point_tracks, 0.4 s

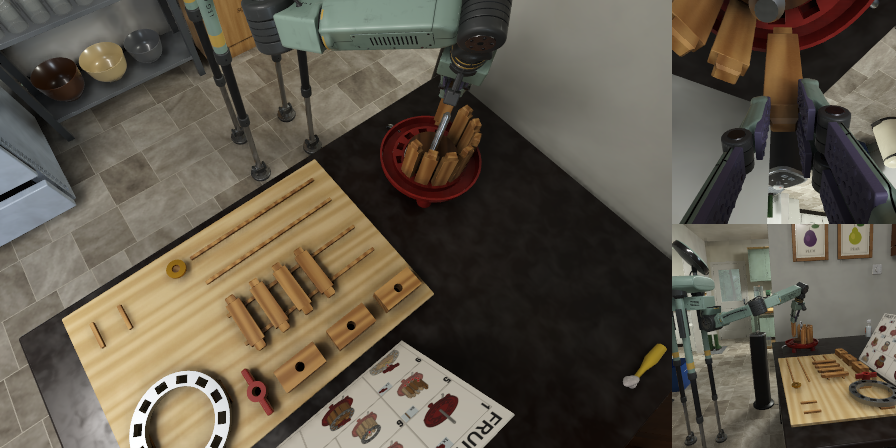R 247 -287 762, 14 2 99, -92 -35 14, 19. Base. Camera 1551, 0 -41 -91
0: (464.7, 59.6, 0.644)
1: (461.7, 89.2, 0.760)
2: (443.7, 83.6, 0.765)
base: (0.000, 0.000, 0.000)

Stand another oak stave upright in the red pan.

0: (465.7, 70.4, 0.657)
1: (458.2, 96.4, 0.774)
2: (449.0, 93.6, 0.777)
